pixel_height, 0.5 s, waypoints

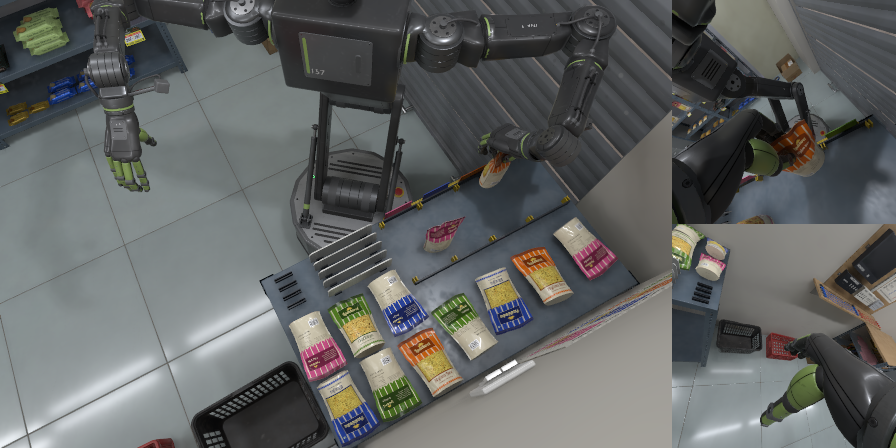R -472 925 543, 1 100 1, -3 1 -100, 96, tips 15 -12 123, 21 106 124, 4 106 125, -13 107 122, -28 104 102. L 362 1011 597, 0 100 0, 52 0 -86, 4, tips 17 -37 125, 22 -57 126, 4 -55 125, -13 -78 122, -27 -79 109. Base. Camera 1170, -4 92 39, 100 4 0

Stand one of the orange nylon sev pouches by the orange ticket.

R147164245t500500500i500500500m500500500r500500500l500500500 L491166137500523500496t500497500i500502499m500500500r500500500l500499500 B500500500
